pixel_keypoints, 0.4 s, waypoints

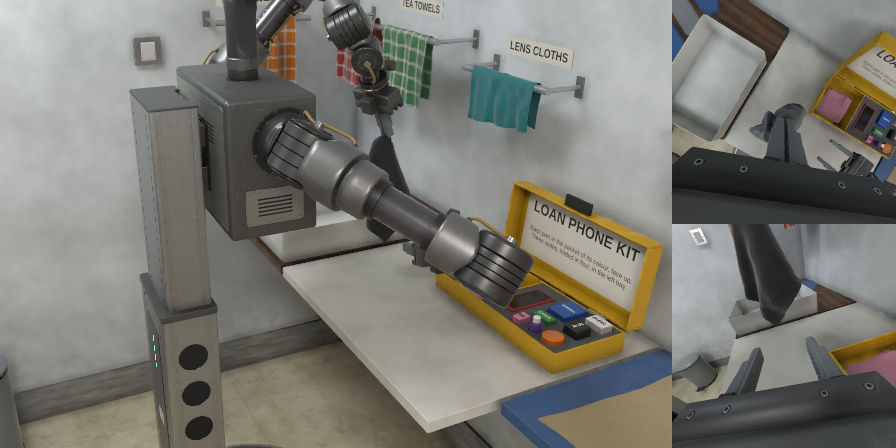R 194 49 1675, -31 -13 94, 95 -12 29, 60. L 123 -222 1758, 26 75 61, 70 29 -65, 2. Base. Camera 1648, 1 -92 -39

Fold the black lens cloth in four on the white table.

R606543500 L538297501555363499545359502 B500500500
